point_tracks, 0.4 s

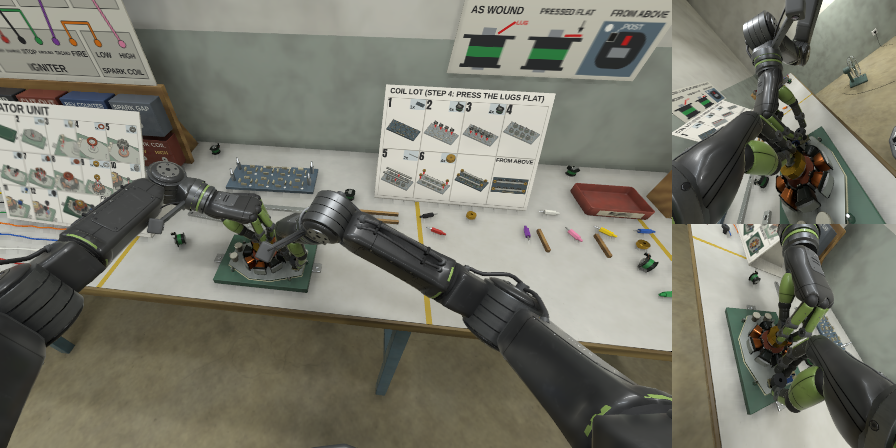R -90 72 640, -1 69 72, -62 -57 54, 17, tips 15 27 124, 24 59 126, 6 60 125, -10 43 56, -22 42 51. L -155 38 648, 42 67 61, -90 22 38, 0, tips 16 -48 122, 25 -51 126, 6 -48 124, -10 -42 58, -22 -41 52. Base. Head -6 46. Camera 1374, 0 -70 -72
0: (287.4, 216.7, 0.554)
1: (297.8, 262.1, 0.630)
2: (288.4, 251.0, 0.651)
3: (0.015, 0.027, 0.124)
4: (0.024, 0.059, 0.126)
5: (0.006, 0.060, 0.125)
6: (-0.010, 0.043, 0.056)
7: (-0.022, 0.042, 0.051)
10: (228.2, 200.8, 0.575)
11: (260.0, 241.2, 0.652)
12: (267.4, 239.4, 0.645)
13: (0.016, -0.048, 0.122)
14: (0.025, -0.051, 0.126)
15: (0.006, -0.048, 0.124)
16: (-0.010, -0.042, 0.058)
17: (-0.022, -0.041, 0.052)
base: (0.000, 0.000, 0.000)
head: (-0.099, 0.799)

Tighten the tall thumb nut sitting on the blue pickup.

0: (286.9, 216.6, 0.553)
1: (295.4, 259.8, 0.633)
2: (290.3, 252.8, 0.646)
3: (0.017, 0.037, 0.122)
4: (0.023, 0.052, 0.124)
5: (0.006, 0.056, 0.123)
6: (-0.010, 0.043, 0.055)
7: (-0.021, 0.042, 0.051)
10: (228.6, 202.1, 0.577)
11: (260.2, 242.3, 0.654)
12: (267.6, 240.5, 0.646)
13: (0.016, -0.052, 0.120)
14: (0.023, -0.045, 0.124)
15: (0.006, -0.046, 0.123)
16: (-0.010, -0.043, 0.058)
17: (-0.021, -0.041, 0.052)
head: (-0.099, 0.801)
